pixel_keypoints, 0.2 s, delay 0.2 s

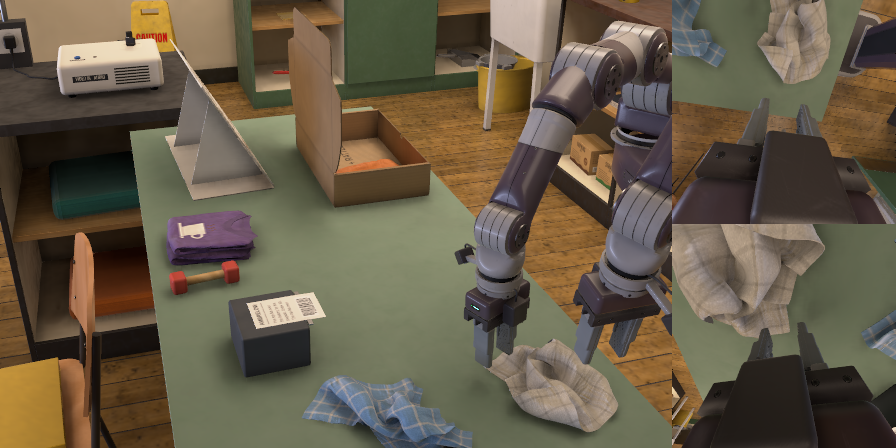R 250 200 1283, 5 86 50, -79 34 -51, 38. L 349 162 1071, -3 77 64, 97 -14 22, 41. Base. Camera 815, -1 -89 -47

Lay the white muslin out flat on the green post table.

R659604506668686505642709505 L786583500 B500500500
